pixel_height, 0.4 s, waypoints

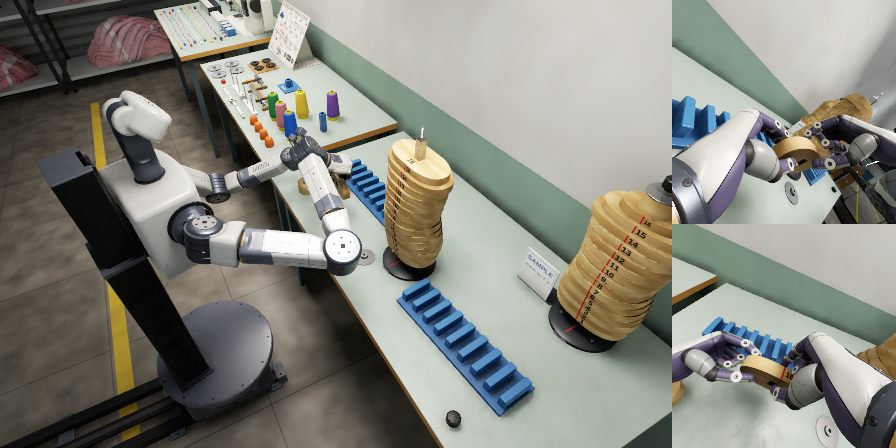R -37 810 1077, -3 95 30, 93 -8 35, 18, tips 15 23 124, 15 70 125, 7 44 74, -10 40 66, -22 39 59. L -51 839 1126, 35 -1 -94, -93 8 -35, 17, tips 15 -30 124, 23 -62 126, 6 -62 125, -10 -43 56, -22 -42 50. Base. Camera 998, -4 69 72, 100 6 0

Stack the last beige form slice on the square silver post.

R338176188500500500493t500505500i500495500m500499499r500500500l500500500 L334174160500500500485t503478492i498513496m499510496r500500501l500500500 B500500500
